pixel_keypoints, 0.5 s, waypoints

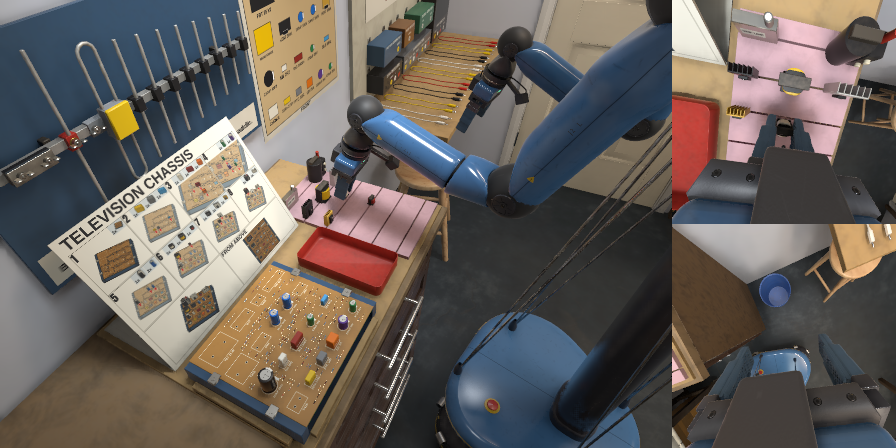R 371 -289 1133, -18 57 80, 64 -55 54, 94. L 18 -84 1005, -18 62 76, 47 -63 62, 24. Base. Camera 707, -4 -72 -69

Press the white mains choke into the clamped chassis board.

R655287500 L509406358501463366495471379 B500500500
